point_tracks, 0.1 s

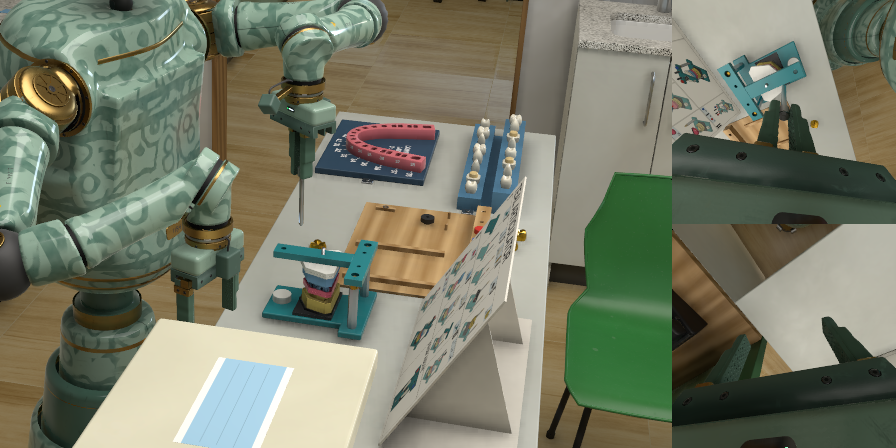R -182 131 1599, -4 90 43, 51 -35 78, 90. L -55 -89 1808, -3 90 43, -64 -35 68, 13. Base. Camera 974, 4 -90 -44
0: (207.0, 239.3, 1.547)
1: (184.1, 331.1, 1.556)
2: (230.2, 298.8, 1.643)
10: (302.1, 97.0, 1.756)
11: (294.4, 164.5, 1.819)
12: (307.0, 170.8, 1.797)
base: (0.000, 0.000, 0.000)

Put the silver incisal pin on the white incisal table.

0: (207.2, 239.2, 1.548)
1: (184.3, 330.9, 1.556)
2: (230.5, 298.7, 1.643)
10: (287.0, 114.2, 1.768)
11: (281.9, 181.5, 1.828)
12: (288.5, 186.0, 1.813)
